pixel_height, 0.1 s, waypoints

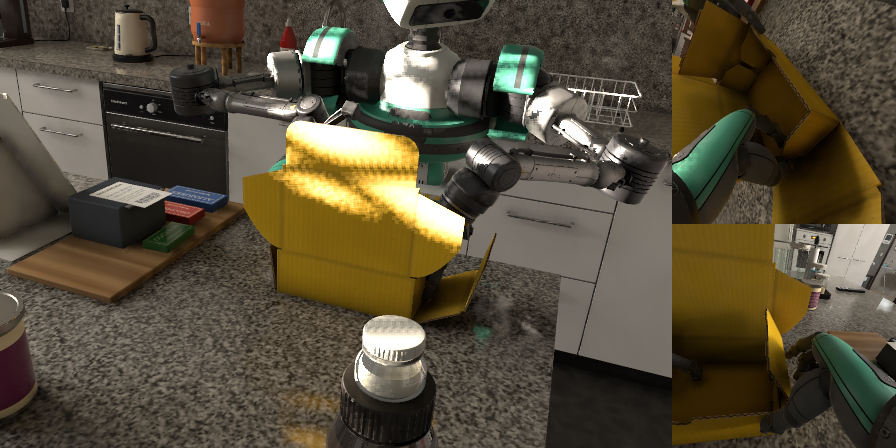R -35 397 908, 26 84 -48, -68 -20 -71, 62, tips 14 -8 123, 14 95 126, 6 43 74, -10 41 66, -28 83 109. L 149 452 792, 5 96 -27, 93 -15 -34, 30, tips 16 -36 124, 21 -49 119, 3 -114 123, -10 -42 66, -21 -39 60. Base. Camera 474, 2 40 92, 100 -5 0

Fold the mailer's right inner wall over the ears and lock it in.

R303223080480484495485t501507501i500500500m500500500r500500500l500500500 L417302006502500494485t502489496i499503499m504497500r500501500l500500500 B500500500
